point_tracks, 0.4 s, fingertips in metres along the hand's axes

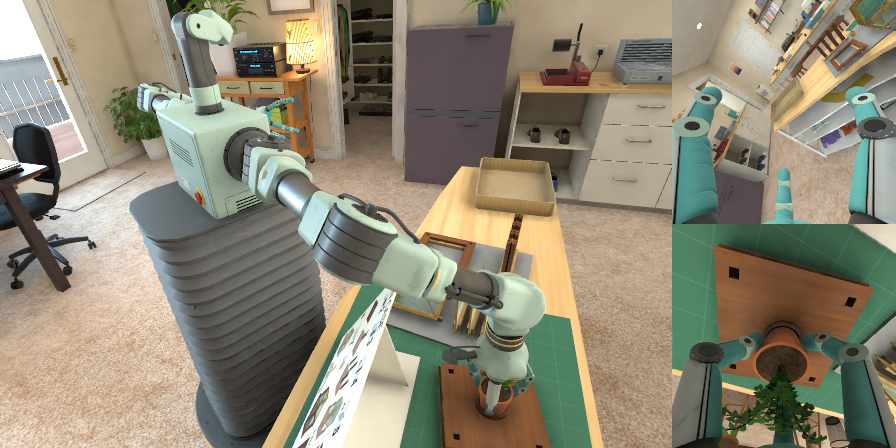R 298 319 712, 10 85 52, 46 -50 73, 50, tips 0 -34 146, 26 15 146, -31 17 146. L -175 -379 1410, 96 20 -21, -28 79 -55, 142, tips 0 82 147, 71 -41 147, -71 -41 147. Base. Camera 740, -7 -85 -52
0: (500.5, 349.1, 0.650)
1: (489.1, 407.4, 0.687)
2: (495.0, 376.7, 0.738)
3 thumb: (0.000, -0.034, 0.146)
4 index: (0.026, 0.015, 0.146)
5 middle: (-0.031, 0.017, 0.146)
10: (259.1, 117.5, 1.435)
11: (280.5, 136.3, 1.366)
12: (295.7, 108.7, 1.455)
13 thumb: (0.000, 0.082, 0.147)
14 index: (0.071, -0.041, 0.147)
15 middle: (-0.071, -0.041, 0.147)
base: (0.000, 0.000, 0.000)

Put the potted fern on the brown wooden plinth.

0: (499.9, 350.6, 0.652)
1: (488.7, 407.3, 0.692)
2: (494.2, 379.3, 0.738)
3 thumb: (0.000, -0.033, 0.146)
4 index: (0.025, 0.015, 0.146)
5 middle: (-0.029, 0.017, 0.146)
